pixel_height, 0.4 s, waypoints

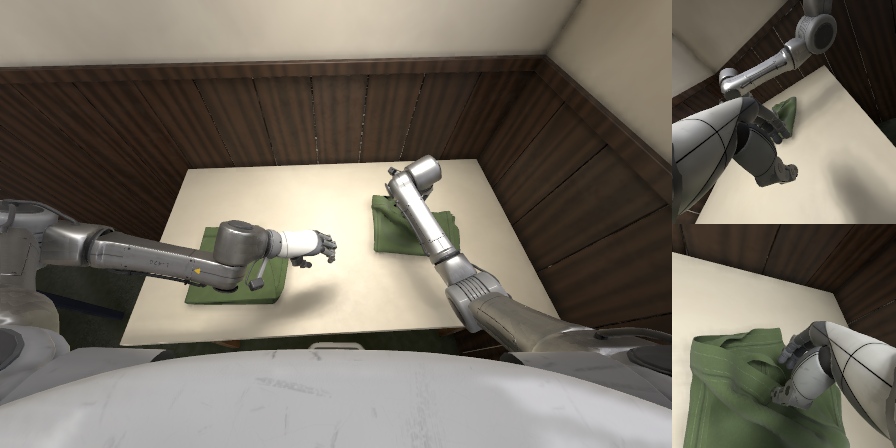R 263 692 521, -13 98 -17, 61 21 77, 39, tips 14 23 134, 25 78 135, 6 78 135, -12 79 131. L -46 599 264, 24 97 7, -92 25 -30, 43, tips 14 -21 134, 25 -80 135, 6 -80 135, -11 -80 131. Base. Camera 762, 0 84 54, 100 0 0

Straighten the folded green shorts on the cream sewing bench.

R406210045500500500499t501500499i500500500m500500500r500500500 L318260163500500500499t500500500m500500500r500500500 B500500500
